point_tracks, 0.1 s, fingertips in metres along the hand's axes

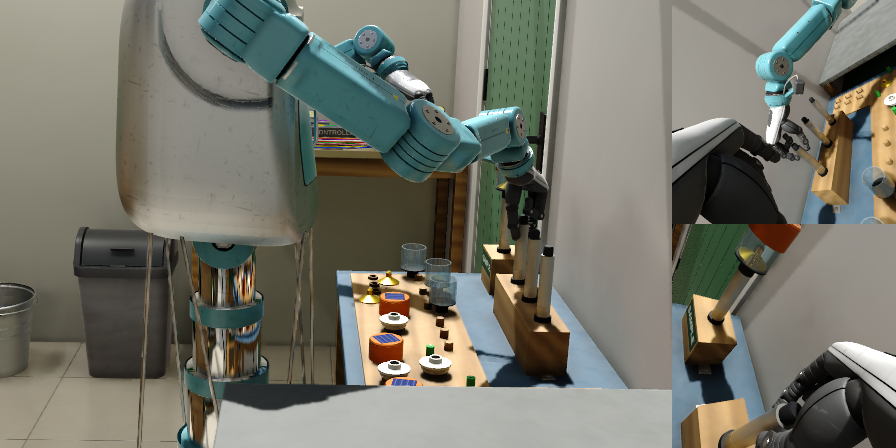R 335 13 1824, -4 97 24, 74 -14 66, 11, tips 17 28 124, 17 63 126, 7 45 62. L 159 -168 1972, 14 99 6, -63 4 78, 72, tips 15 12 123, 15 -105 124, 6 -44 74. Base. Camera 1404, 3 -97 -26
0: (528.3, 164.1, 1.795)
1: (517.4, 231.4, 1.814)
2: (528.1, 229.0, 1.834)
3 thumb: (0.017, 0.028, 0.124)
4 index: (0.017, 0.063, 0.126)
5 middle: (0.007, 0.045, 0.062)
10: (408.5, 74.3, 1.965)
11: (401.1, 138.8, 2.008)
12: (433.9, 133.6, 1.936)
13 thumb: (0.015, 0.012, 0.123)
14 index: (0.015, -0.105, 0.124)
15 middle: (0.006, -0.044, 0.074)
base: (0.000, 0.000, 0.000)

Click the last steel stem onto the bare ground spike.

0: (528.4, 163.9, 1.795)
1: (516.1, 231.5, 1.812)
2: (529.4, 228.5, 1.837)
3 thumb: (0.016, 0.022, 0.124)
4 index: (0.016, 0.070, 0.126)
5 middle: (0.007, 0.044, 0.066)
10: (408.6, 74.4, 1.965)
11: (401.2, 138.9, 2.008)
12: (434.0, 133.7, 1.936)
14 index: (0.016, -0.106, 0.124)
15 middle: (0.006, -0.043, 0.074)
